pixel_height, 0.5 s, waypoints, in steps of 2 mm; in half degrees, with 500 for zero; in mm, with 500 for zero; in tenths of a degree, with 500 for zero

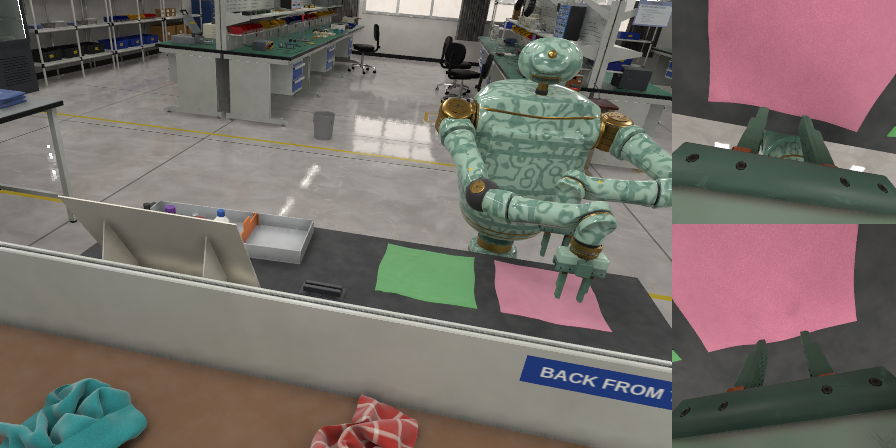R 632 656 988, -1 100 -1, 98 0 -22, 42. L 678 659 1206, 0 100 0, -98 0 21, 40. Base. Camera 1531, 3 45 89, 100 -7 0

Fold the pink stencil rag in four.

R557312408500502500500 L543269407500502500500 B500500500
